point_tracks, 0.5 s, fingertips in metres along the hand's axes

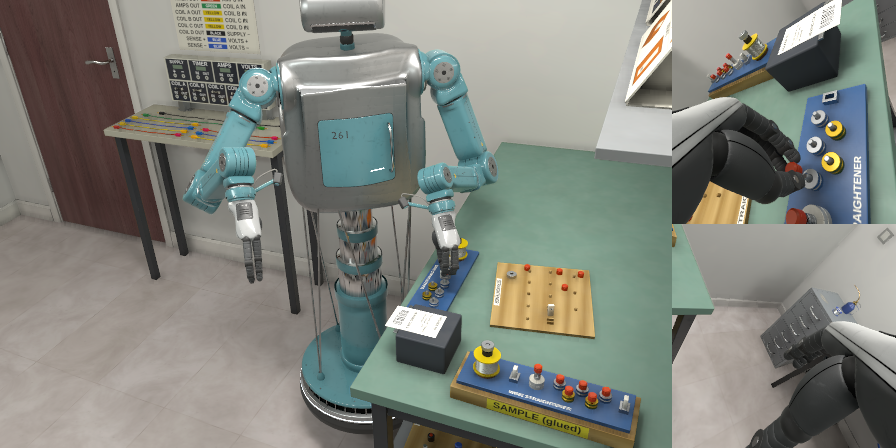R -176 83 1412, 7 87 49, 12 49 -87, 96, tips 15 -12 123, 21 106 124, 4 106 125. L 268 109 1576, 7 87 49, -24 -47 85, 8, tips 15 -36 124, 24 -59 125, 6 -58 125. Base. Camera 1778, -7 -87 -49
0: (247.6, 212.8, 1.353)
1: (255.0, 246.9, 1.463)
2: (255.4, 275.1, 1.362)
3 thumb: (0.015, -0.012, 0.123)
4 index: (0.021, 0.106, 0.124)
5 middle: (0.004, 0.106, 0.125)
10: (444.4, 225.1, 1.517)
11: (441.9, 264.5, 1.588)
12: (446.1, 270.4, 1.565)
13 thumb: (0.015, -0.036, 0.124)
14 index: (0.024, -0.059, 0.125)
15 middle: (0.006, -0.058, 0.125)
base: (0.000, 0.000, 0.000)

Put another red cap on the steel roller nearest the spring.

0: (247.7, 212.9, 1.353)
1: (255.1, 246.9, 1.463)
2: (255.6, 275.2, 1.362)
10: (444.1, 232.6, 1.529)
11: (442.1, 272.2, 1.597)
12: (445.1, 276.5, 1.580)
13 thumb: (0.016, -0.042, 0.123)
14 index: (0.023, -0.056, 0.124)
15 middle: (0.006, -0.055, 0.124)
